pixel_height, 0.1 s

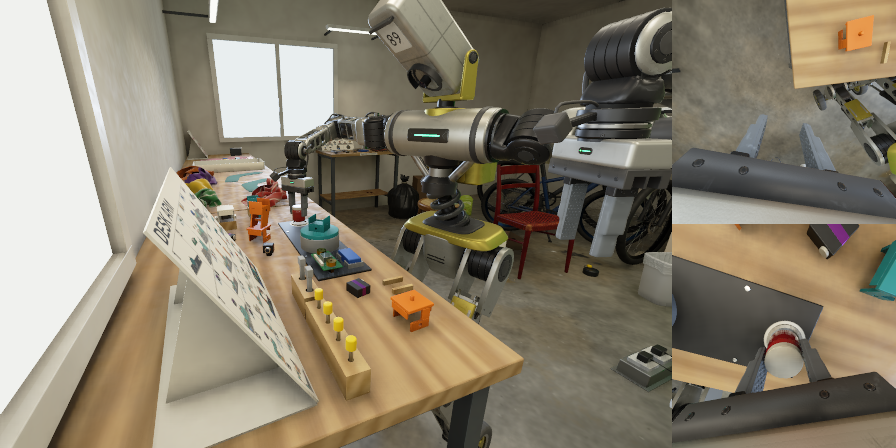R -133 302 1036, 0 100 0, -79 0 61, 44. L 309 142 360, 1 100 0, -3 0 100, 46. Base. Camera 352, 0 32 95, 100 1 0

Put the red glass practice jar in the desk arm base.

R298211050500500500490 L583237211 B500500500
